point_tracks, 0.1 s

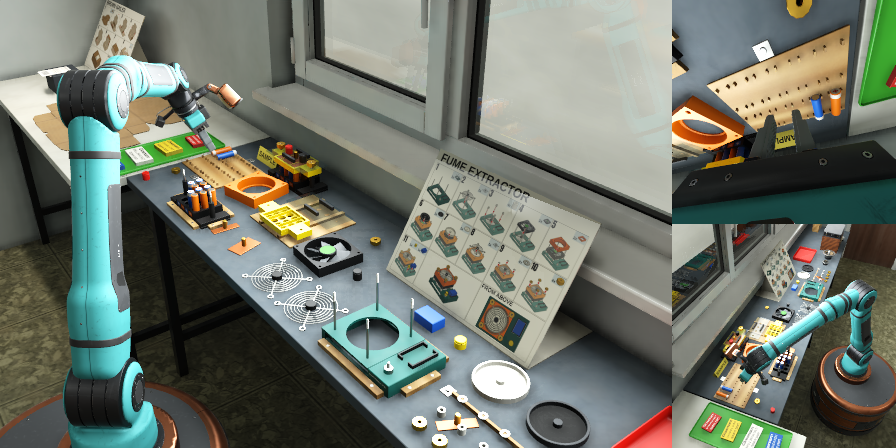R -370 -231 2052, 38 72 59, -45 -41 79, 23. Base. Camera 894, -2 -87 -49
0: (187.8, 110.6, 1.982)
1: (210.6, 146.4, 2.035)
2: (206.0, 141.6, 2.069)
base: (0.000, 0.000, 0.000)

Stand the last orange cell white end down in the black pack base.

0: (206.0, 103.8, 2.065)
1: (217.9, 142.4, 2.116)
2: (211.7, 137.9, 2.147)
